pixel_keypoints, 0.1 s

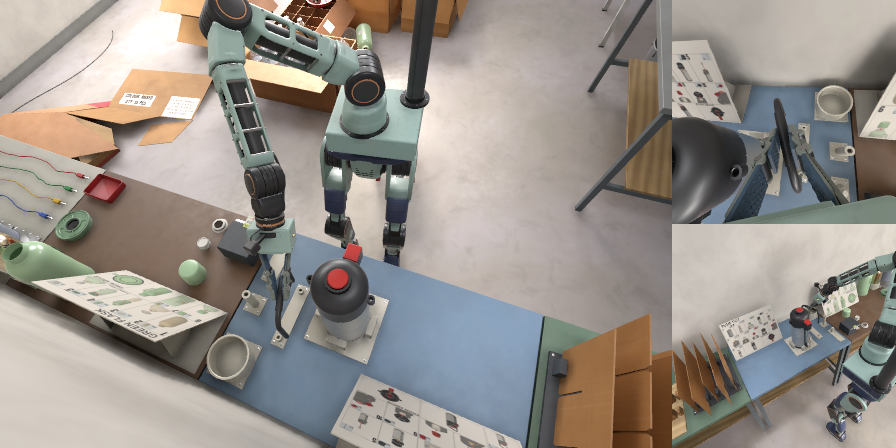R -135 161 850, 4 90 44, -100 0 10, 16. Base. Camera 1071, -9 -50 -86

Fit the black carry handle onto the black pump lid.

R436533464451598467442600463 B500500500
